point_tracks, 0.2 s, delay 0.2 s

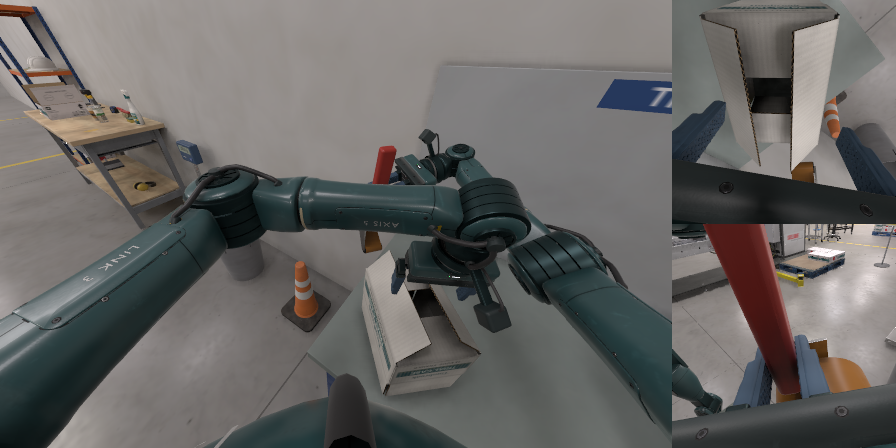R 94 -81 529, -94 33 -1, -26 -71 65, 22. L 166 118 403, 2 62 79, -99 -7 9, 106. Base. Camera 662, 0 -79 -62
0: (422.3, 172.0, 0.531)
1: (378.1, 194.4, 0.516)
2: (371.4, 183.5, 0.543)
10: (453.5, 255.3, 0.308)
11: (391.6, 285.5, 0.408)
12: (463.9, 292.2, 0.397)
base: (0.000, 0.000, 0.000)

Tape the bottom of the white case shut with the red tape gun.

0: (422.2, 171.7, 0.530)
1: (376.1, 191.1, 0.522)
2: (372.9, 185.8, 0.535)
10: (453.2, 255.3, 0.308)
11: (391.5, 285.5, 0.408)
12: (463.6, 292.2, 0.397)
base: (0.012, 0.014, -0.118)
